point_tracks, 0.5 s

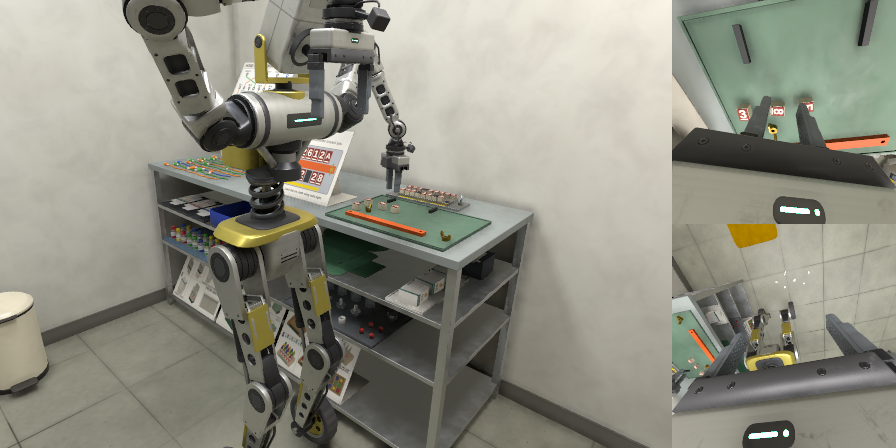R 10 -196 726, -2 94 34, -64 24 -73, 110. L 206 -132 1539, -2 94 34, 46 31 -83, 37. Base. Camera 1326, 2 -94 -34
0: (342.5, 30.9, 0.686)
1: (363.3, 106.2, 0.773)
2: (314.7, 109.8, 0.679)
10: (394.2, 153.3, 1.498)
11: (396.6, 188.3, 1.515)
12: (387.6, 184.6, 1.562)
base: (0.000, 0.000, 0.000)

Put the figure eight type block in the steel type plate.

0: (342.9, 31.0, 0.686)
1: (363.6, 106.3, 0.773)
2: (315.1, 109.9, 0.679)
10: (384.3, 162.0, 1.495)
11: (387.8, 196.8, 1.514)
12: (377.0, 193.1, 1.557)
